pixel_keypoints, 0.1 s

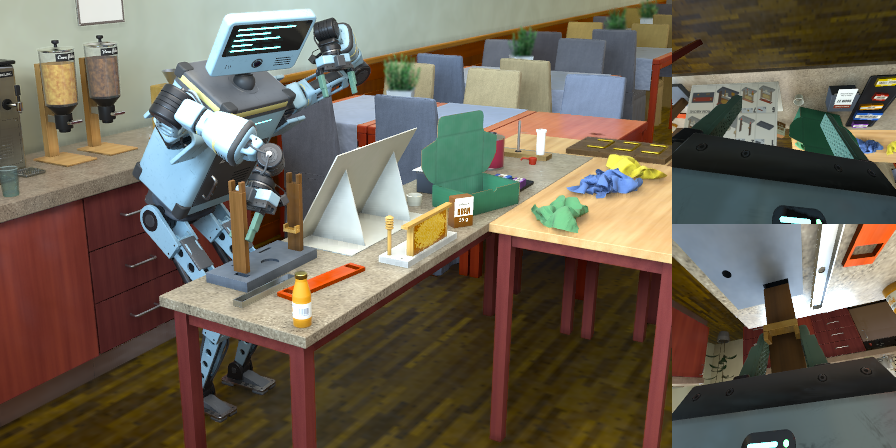R -233 28 2091, -32 92 -24, 83 15 -53, 41. L 13 -438 2804, 21 98 3, 79 -19 58, 110. Base. Camera 791, -1 -95 -31

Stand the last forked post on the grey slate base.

R423453501398515500414521502 L495249500 B500500500
